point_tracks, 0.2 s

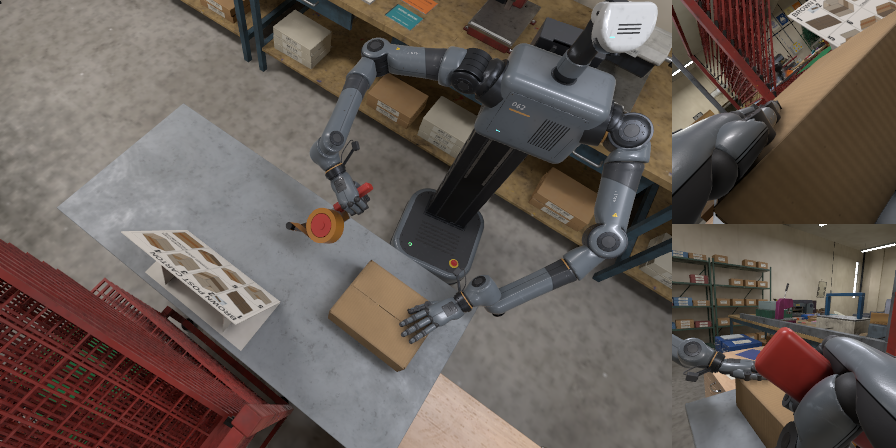R 96 -44 1206, 61 56 56, 2 70 -71, 24, tips 17 -7 123, 24 34 75, 6 32 75, -12 29 72. L 269 308 1253, -43 55 71, 76 -19 62, 27, tips 53 -104 74, 33 -143 97, 6 -152 101, -22 -144 97. Base. Camera 1299, 7 -42 -91
0: (343.0, 184.5, 1.138)
1: (366.0, 203.9, 1.221)
2: (367.0, 213.6, 1.190)
3: (0.017, -0.007, 0.123)
4: (0.024, 0.034, 0.075)
5: (0.006, 0.032, 0.075)
6: (-0.012, 0.029, 0.072)
10: (443.5, 304.8, 1.168)
11: (424.3, 317.6, 1.267)
12: (415.0, 322.7, 1.239)
13: (0.053, -0.104, 0.074)
14: (0.033, -0.143, 0.097)
15: (0.006, -0.152, 0.101)
16: (-0.022, -0.144, 0.097)
base: (0.000, 0.000, 0.000)

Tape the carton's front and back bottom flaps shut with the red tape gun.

0: (339.7, 185.0, 1.122)
1: (364.9, 205.5, 1.199)
2: (364.4, 215.6, 1.167)
4: (0.024, 0.035, 0.073)
5: (0.006, 0.034, 0.072)
6: (-0.012, 0.030, 0.068)
10: (442.1, 306.2, 1.175)
11: (422.6, 319.1, 1.272)
12: (416.1, 322.6, 1.254)
13: (0.053, -0.104, 0.075)
14: (0.032, -0.139, 0.101)
15: (0.005, -0.147, 0.107)
16: (-0.022, -0.142, 0.100)
